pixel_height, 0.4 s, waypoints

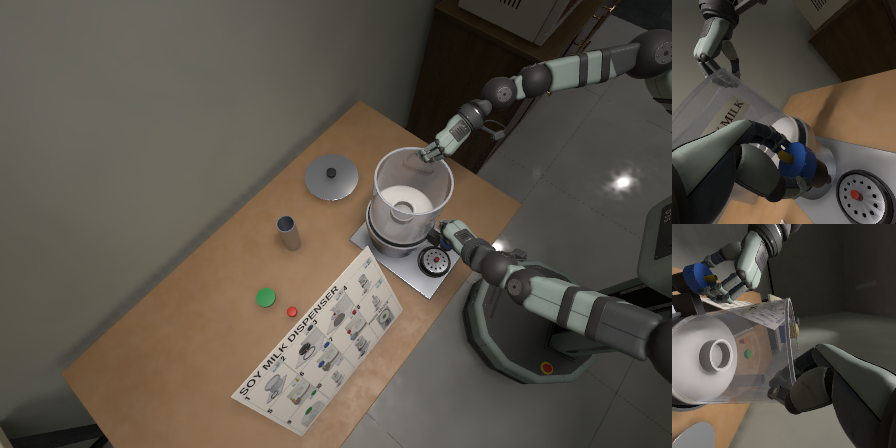R 201 706 487, -56 82 5, -49 -28 -83, 0, tips 12 30 104, 17 39 104, 3 42 103, -11 47 102. L 268 821 323, -6 98 19, 39 20 -90, 40, tips 14 -11 104, 19 -64 105, 4 -62 105, -8 -36 47. Base. Camera 1030, -2 91 41, 100 3 0

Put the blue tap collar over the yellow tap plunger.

R425157323499501500500t509538476i498482489m501489493r502490496 L449237209501571501486t500473494i499514497m501513496r500500500 B500500500
